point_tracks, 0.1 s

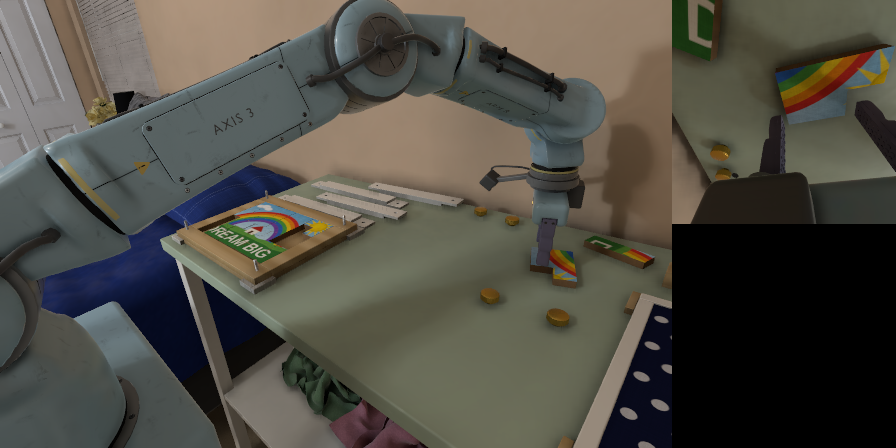R 339 20 610, 9 90 42, -44 42 -80, 65. Base. Camera 341, -10 -90 -42
0: (553.2, 164.3, 0.559)
1: (541.8, 224.3, 0.644)
2: (542.1, 247.4, 0.576)
base: (0.000, 0.000, 0.000)

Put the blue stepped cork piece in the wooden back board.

0: (552.4, 170.2, 0.563)
1: (541.1, 229.1, 0.648)
2: (541.4, 252.6, 0.580)
